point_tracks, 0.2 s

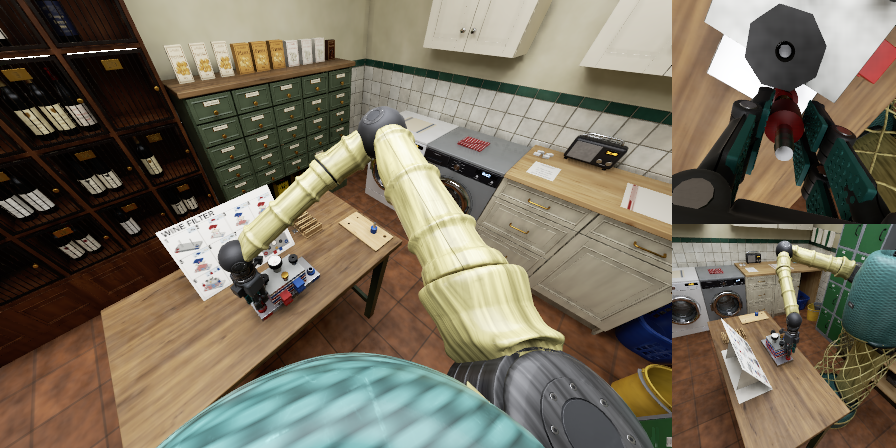R -266 251 754, -1 72 70, 85 37 -37, 28. Base. Camera 812, 0 -71 -70
0: (246.4, 278.2, 0.670)
1: (250.9, 294.2, 0.763)
2: (261.3, 301.2, 0.745)
base: (0.000, 0.000, 0.000)

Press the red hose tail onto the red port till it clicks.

0: (246.8, 278.7, 0.673)
1: (252.2, 295.2, 0.763)
2: (260.5, 300.9, 0.749)
